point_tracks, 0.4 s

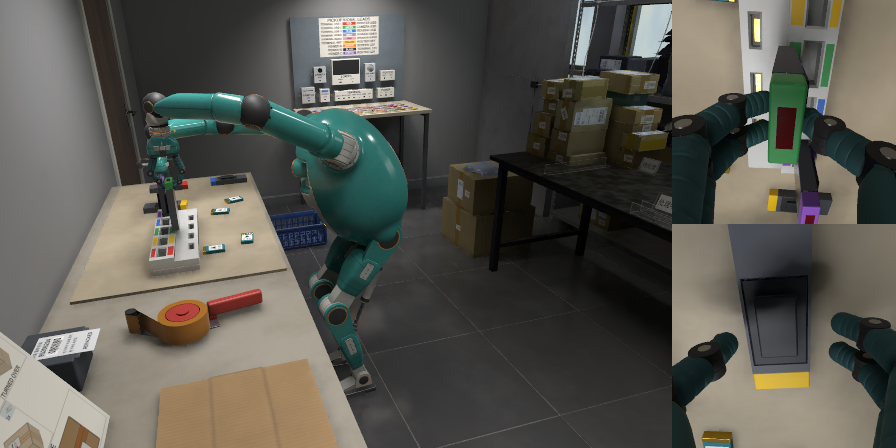R -646 -114 1818, 2 92 38, -20 -37 91, 65, tips 0 -42 145, 12 41 147, -12 41 147. L -507 -122 1466, 3 92 38, -96 13 -23, 15, tips 0 17 144, 12 -15 146, -12 -15 146. Base. Camera 637, -3 -92 -38
0: (158.8, 162.0, 1.772)
1: (162.4, 196.5, 1.779)
2: (165.2, 189.4, 1.857)
3: (0.000, -0.042, 0.145)
4: (0.012, 0.041, 0.147)
5: (-0.012, 0.041, 0.147)
10: (161.6, 143.9, 1.420)
11: (162.3, 183.4, 1.462)
12: (174.2, 182.1, 1.470)
13: (0.000, 0.017, 0.144)
14: (0.012, -0.015, 0.146)
15: (-0.012, -0.015, 0.146)
base: (0.000, 0.000, 0.000)

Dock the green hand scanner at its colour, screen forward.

3: (0.000, -0.043, 0.145)
10: (148.5, 145.7, 1.409)
11: (152.2, 185.2, 1.452)
12: (159.2, 184.5, 1.457)
13: (0.000, -0.011, 0.129)
14: (0.012, 0.008, 0.135)
15: (-0.012, 0.007, 0.136)
